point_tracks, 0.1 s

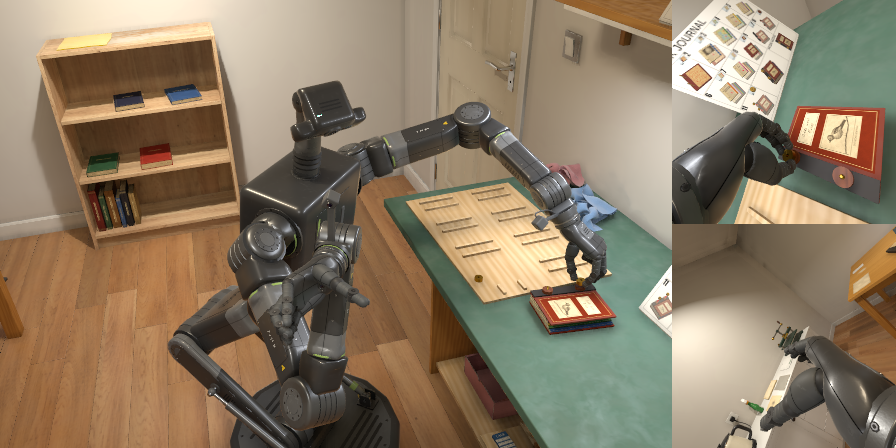R -17 127 888, 38 42 -82, -92 24 -30, 96, tips 15 -12 123, 21 106 124, 4 106 125, -13 107 122, -28 104 102. L 578 127 1455, 6 85 52, -79 -28 55, 13, tips 16 -32 125, 24 -60 125, 6 -60 126, -10 -42 58, -22 -41 52. Base. Camera 955, -6 -86 -51
0: (295.9, 270.7, 0.986)
1: (360.1, 300.0, 0.905)
2: (285.3, 323.1, 0.870)
3: (0.015, -0.012, 0.123)
4: (0.021, 0.106, 0.124)
5: (0.004, 0.106, 0.125)
6: (-0.013, 0.107, 0.122)
7: (-0.028, 0.104, 0.102)
10: (588.2, 234.2, 1.392)
11: (573.3, 274.7, 1.464)
12: (587.5, 279.4, 1.446)
13: (0.016, -0.032, 0.125)
14: (0.024, -0.060, 0.125)
15: (0.006, -0.060, 0.126)
16: (-0.010, -0.042, 0.058)
17: (-0.022, -0.041, 0.052)
base: (0.000, 0.000, 0.000)

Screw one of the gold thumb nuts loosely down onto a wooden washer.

0: (295.9, 270.8, 0.986)
1: (360.2, 300.0, 0.905)
2: (285.3, 323.2, 0.870)
10: (588.9, 234.1, 1.393)
11: (577.3, 275.2, 1.462)
12: (584.4, 279.2, 1.447)
13: (0.016, -0.037, 0.123)
14: (0.023, -0.056, 0.124)
15: (0.006, -0.058, 0.125)
16: (-0.011, -0.042, 0.058)
17: (-0.021, -0.041, 0.052)
